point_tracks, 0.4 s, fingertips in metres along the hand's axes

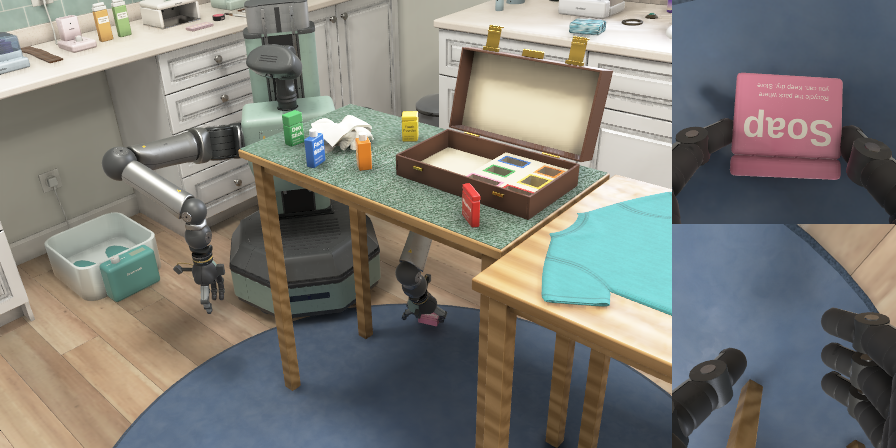R -378 236 2090, 7 87 49, 7 -50 87, 47, tips 0 -33 145, 23 31 147, 0 31 147, -23 31 147. L 308 306 2284, 30 51 80, 89 16 -43, 60, tips 0 41 145, 23 -80 144, 0 -36 146, -23 -82 144. Base. Camera 1462, -8 -87 -49
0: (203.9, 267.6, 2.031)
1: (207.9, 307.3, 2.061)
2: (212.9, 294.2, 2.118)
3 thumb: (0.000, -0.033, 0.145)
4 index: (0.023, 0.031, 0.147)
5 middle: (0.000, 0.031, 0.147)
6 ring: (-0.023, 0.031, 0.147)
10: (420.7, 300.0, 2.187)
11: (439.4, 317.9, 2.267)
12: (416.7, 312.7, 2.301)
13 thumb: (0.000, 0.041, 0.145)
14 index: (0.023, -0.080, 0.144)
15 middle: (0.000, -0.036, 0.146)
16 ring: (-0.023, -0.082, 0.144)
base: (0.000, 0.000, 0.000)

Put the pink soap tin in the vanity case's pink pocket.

0: (203.9, 267.6, 2.031)
1: (208.0, 307.3, 2.061)
2: (212.9, 294.3, 2.118)
4 index: (0.023, 0.032, 0.147)
6 ring: (-0.023, 0.032, 0.147)
10: (425.5, 270.6, 2.180)
11: (438.6, 297.5, 2.246)
12: (419.9, 293.4, 2.274)
13 thumb: (0.000, 0.020, 0.141)
14 index: (0.023, -0.078, 0.145)
15 middle: (0.000, -0.005, 0.137)
16 ring: (-0.023, -0.079, 0.145)
